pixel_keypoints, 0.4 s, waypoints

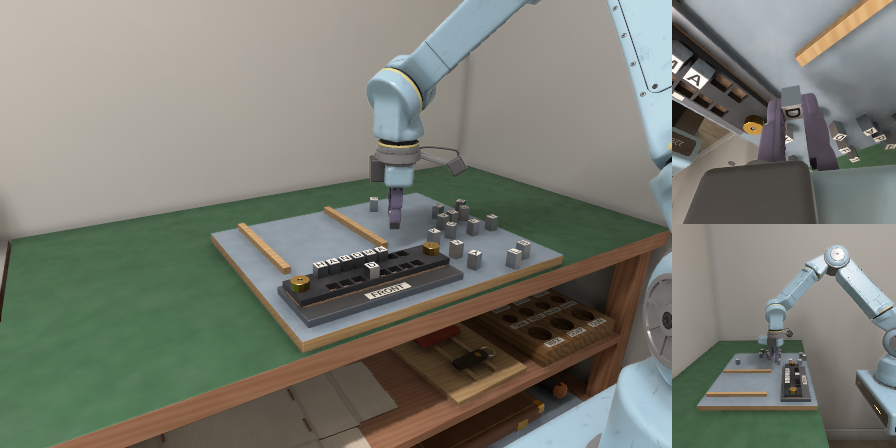R 96 -16 776, 0 92 38, -4 -38 92, 15. Camera 363, 0 -93 -37

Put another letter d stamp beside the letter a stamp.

R561387410564510418552500410
